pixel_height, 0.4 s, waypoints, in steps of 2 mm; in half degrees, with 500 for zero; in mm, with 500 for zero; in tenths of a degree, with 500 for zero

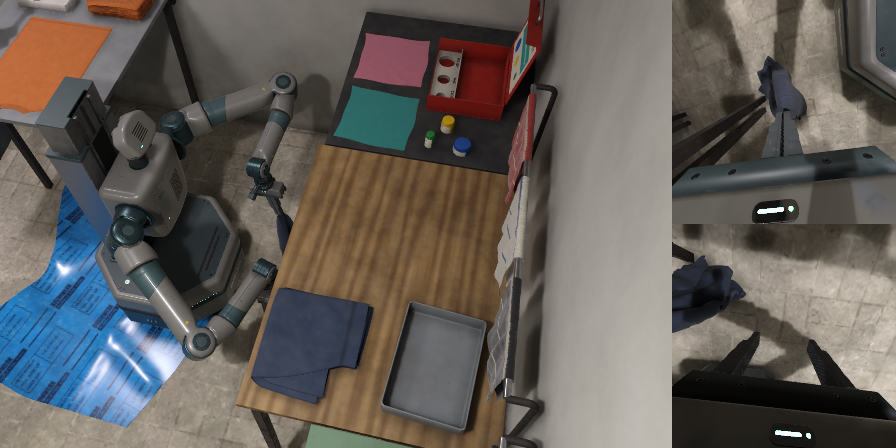R -295 2167 1045, 0 100 0, -22 0 -98, 89. L -274 2028 1379, 19 98 -6, -93 20 30, 2. Base. Camera 2436, -2 84 54, 100 2 0

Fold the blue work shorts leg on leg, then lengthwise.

R270296157500500499500 L276203227500500500498 B500500500
